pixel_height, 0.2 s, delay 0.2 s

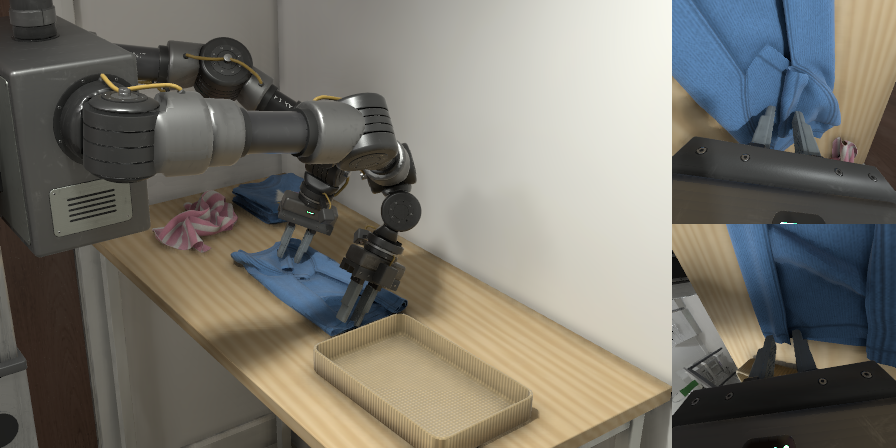R 23 843 1490, -43 85 -31, 69 53 50, 24. L -94 839 1738, -39 92 -3, -92 -39 -7, 25. Base. Camera 867, 0 41 91, 100 0 0

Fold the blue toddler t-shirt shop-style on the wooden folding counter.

R359313020513500481510 L301253027501503482509 B500500500
